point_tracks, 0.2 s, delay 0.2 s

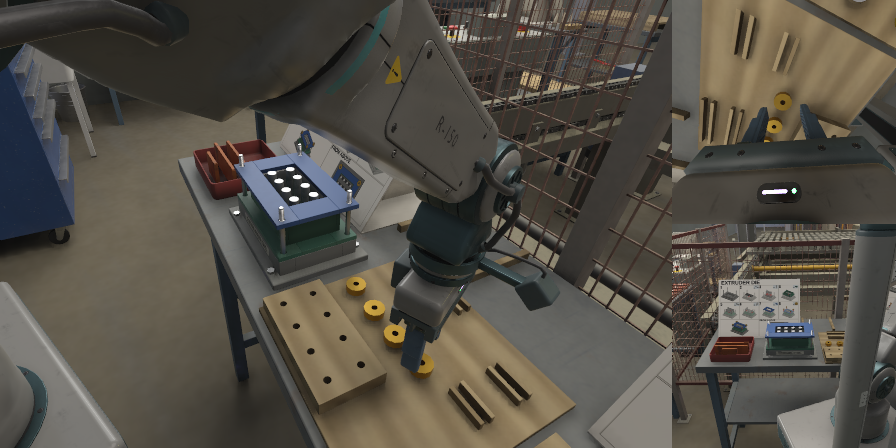R 100 139 465, -4 81 58, -58 46 -68, 46. Base. Camera 427, 3 -82 -57
0: (440.8, 264.9, 0.396)
1: (432.5, 324.7, 0.488)
2: (408.3, 361.8, 0.443)
base: (0.000, 0.000, 0.000)

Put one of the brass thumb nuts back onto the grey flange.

0: (442.5, 274.4, 0.399)
1: (431.8, 331.5, 0.492)
2: (412.2, 370.8, 0.445)
